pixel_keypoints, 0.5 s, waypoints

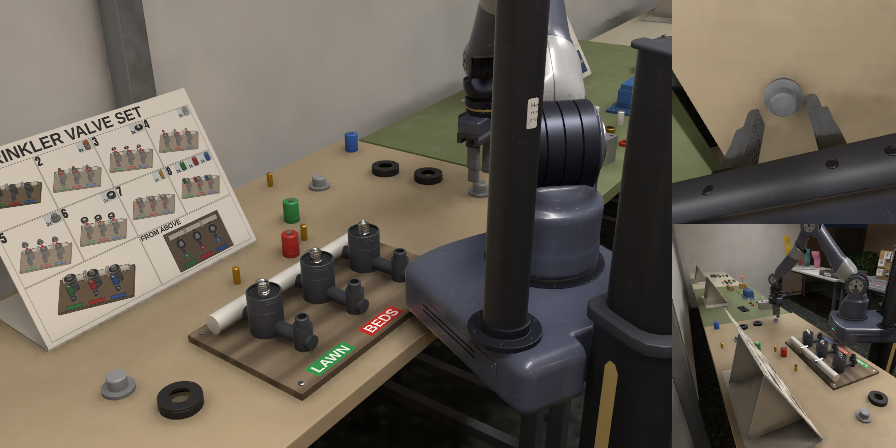R 285 -104 1525, 5 89 45, -62 38 -69, 44. Base. Camera 646, -5 -89 -44

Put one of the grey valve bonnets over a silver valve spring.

R644353509 B500500500
